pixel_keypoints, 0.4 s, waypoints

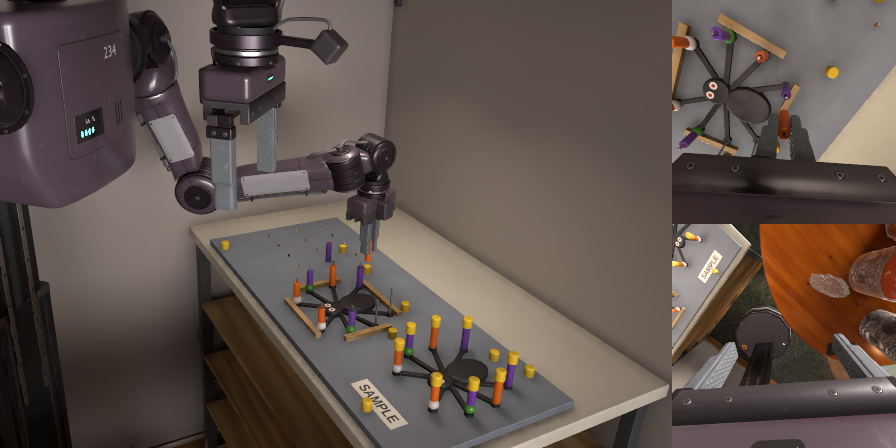R -93 -49 712, -4 91 40, -24 38 -89, 110. L 69 48 1432, -4 91 41, 62 -30 72, 12. Base. Camera 745, 4 -91 -40

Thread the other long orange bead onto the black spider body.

R410258501431402501388462501 L543482432542562432536568437 B500500500
